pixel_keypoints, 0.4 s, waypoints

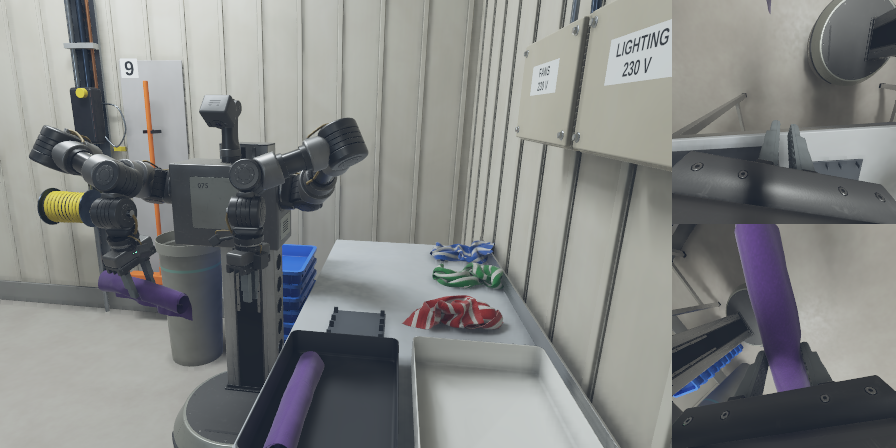R -486 157 1077, 10 88 47, -42 46 -78, 44. L -207 172 1038, -1 97 25, 43 -22 88, 13. Base. Camera 558, 1 -97 -25

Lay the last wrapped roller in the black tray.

R291530500315582497298601503 L412534501418601500410608500 B517500500
